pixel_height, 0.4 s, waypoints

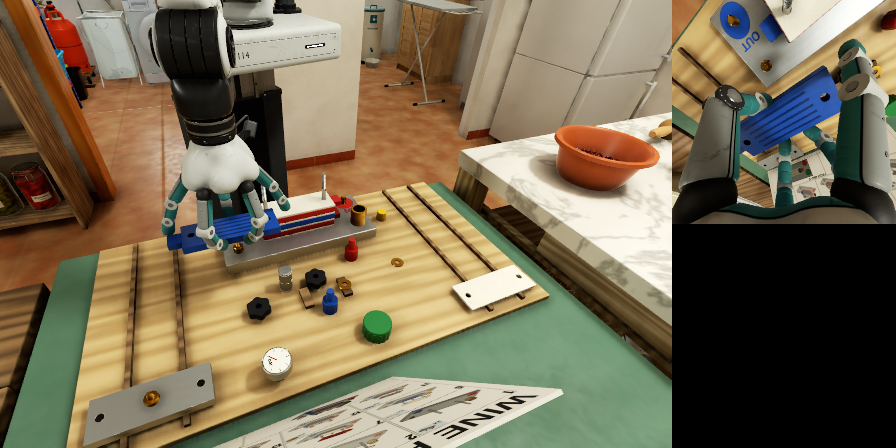R -151 341 407, 0 100 -1, 38 0 -93, 53, tips 0 -35 146, 91 -30 145, 19 28 146, -19 29 146, -90 -29 145. Base. Camera 481, 2 63 78, 100 -3 0

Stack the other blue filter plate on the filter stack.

R272179177501500500485t500522491i499501501m494482493r507483493l500500500
